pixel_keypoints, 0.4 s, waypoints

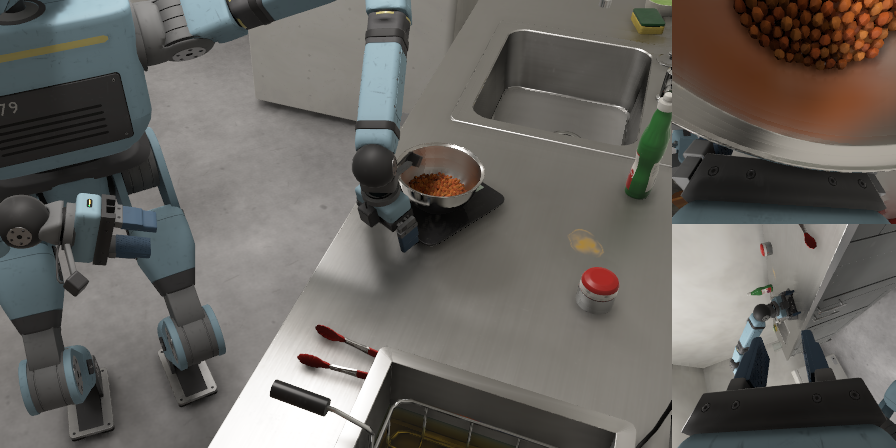R -289 16 1113, 92 11 37, -32 75 58, 42. L 102 7 1390, 21 61 76, 63 51 -59, 94. Camera 956, -1 -74 -67

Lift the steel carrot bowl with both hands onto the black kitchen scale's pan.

R226501500313491500306537500 L563419527592504523556458525
